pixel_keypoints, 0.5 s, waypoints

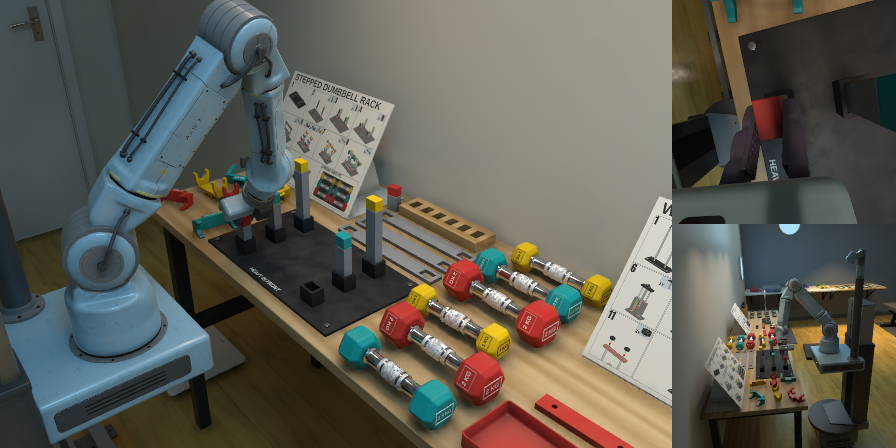R -196 -15 1423, -35 49 80, 80 -30 53, 19. Base. Camera 745, -2 -88 -47

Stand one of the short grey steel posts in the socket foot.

R426460508409505511416501504
